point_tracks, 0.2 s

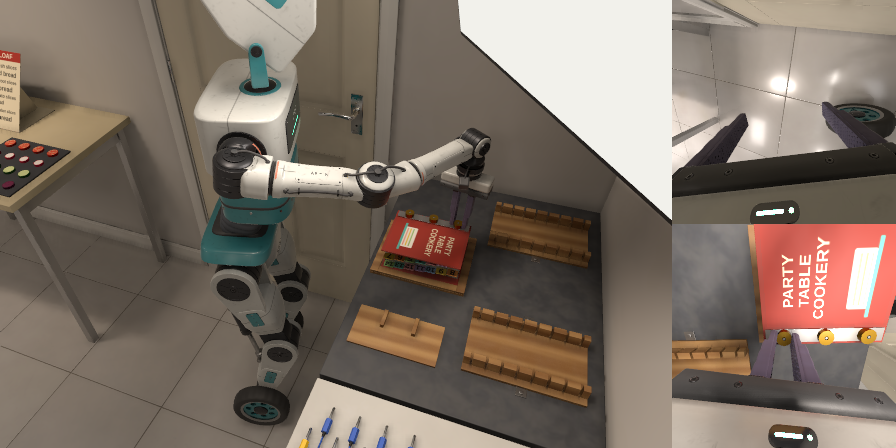R 346 -7 1416, 1 74 67, -86 -33 38, 23. L -393 111 2086, -33 68 65, 94 28 18, 128. Base. Camera 1860, -2 -75 -67
0: (464.8, 186.6, 1.335)
1: (465.3, 223.0, 1.407)
2: (450.6, 218.0, 1.424)
10: (246.3, 230.3, 2.008)
11: (257.6, 254.6, 2.099)
12: (222.7, 244.9, 2.073)
base: (0.000, 0.000, 0.000)

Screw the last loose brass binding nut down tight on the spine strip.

0: (465.0, 186.4, 1.335)
1: (467.4, 224.8, 1.400)
2: (449.5, 215.8, 1.429)
10: (246.4, 230.4, 2.008)
11: (257.6, 254.7, 2.099)
12: (222.7, 245.0, 2.073)
